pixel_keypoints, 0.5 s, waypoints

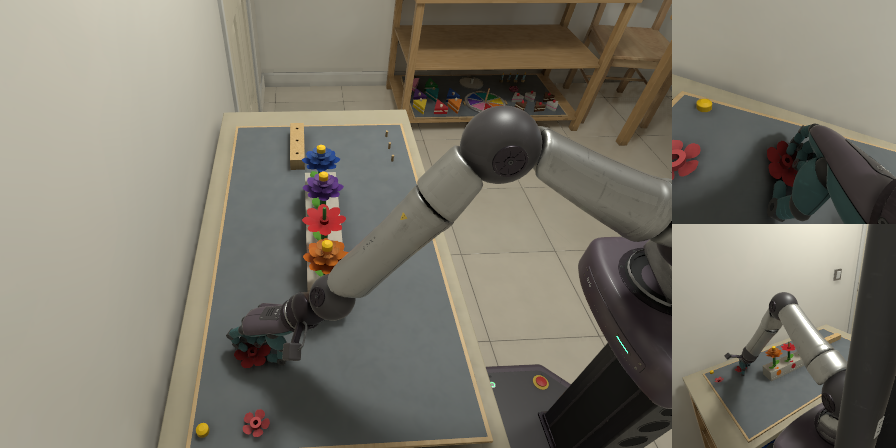R -152 254 879, -17 78 60, -94 -31 13, 25, tips 16 19 106, 16 75 108, 7 43 74, -10 40 66, -22 39 60. Base. Camera 819, 2 -70 -72

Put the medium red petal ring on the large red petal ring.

R425634501431701501411690500t500503500i501493499m500500498r500500498l501500499 B500500500
